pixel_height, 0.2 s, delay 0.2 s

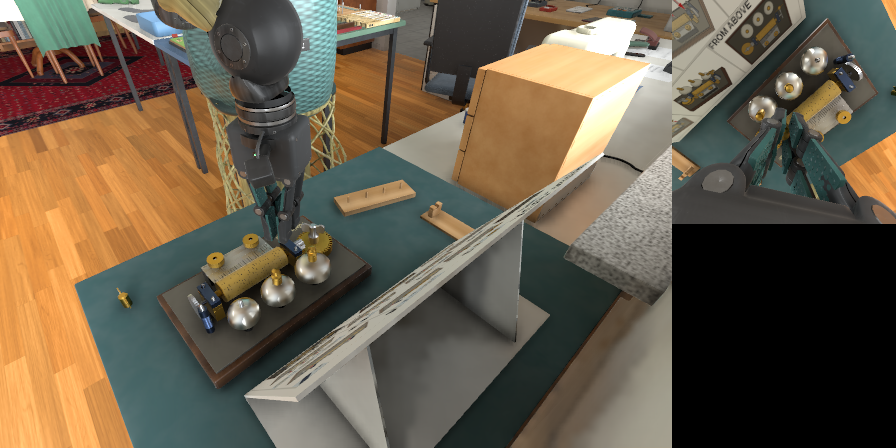R -76 318 375, 0 100 0, -95 0 30, 8. Base. Camera 470, 0 65 76, 100 1 0

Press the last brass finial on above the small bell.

R238268140499500499492 B500500500
